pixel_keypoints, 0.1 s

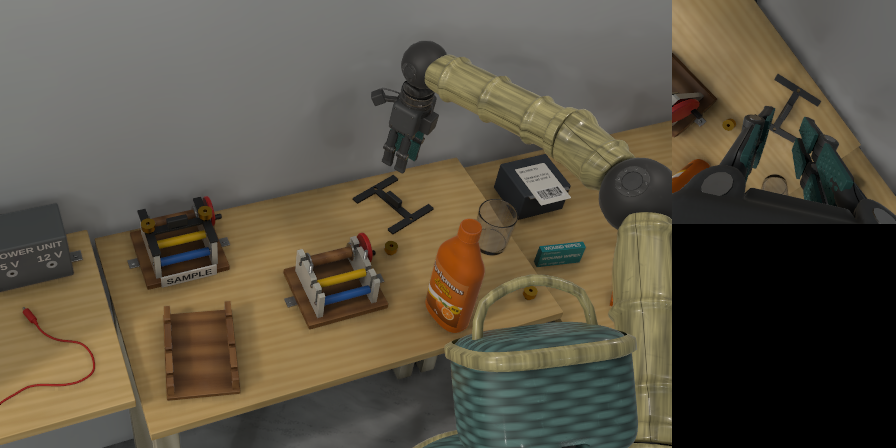R 131 -140 1792, -13 65 75, 57 -57 59, 36. Camera 1356, 8 -68 -73

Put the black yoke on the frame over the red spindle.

R571352524553426523571407521
